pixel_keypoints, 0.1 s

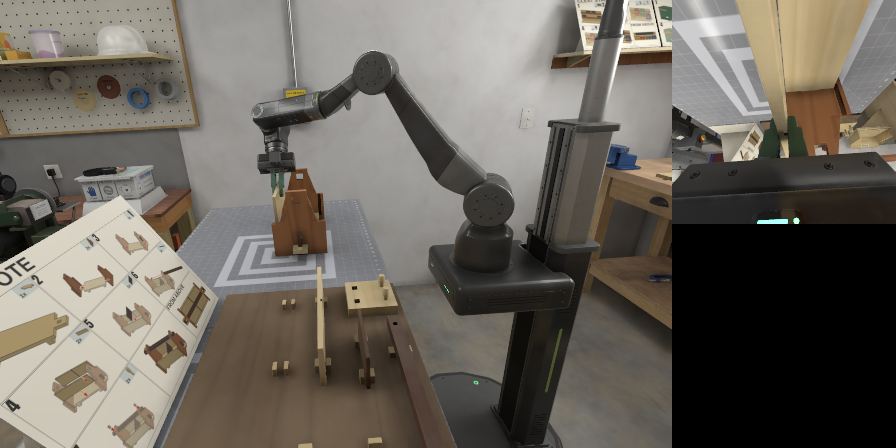R -174 -95 1035, 8 96 -28, 100 -7 4, 9. Base. Camera 453, -5 -92 -38

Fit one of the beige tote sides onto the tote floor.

R440400500439454501445453500
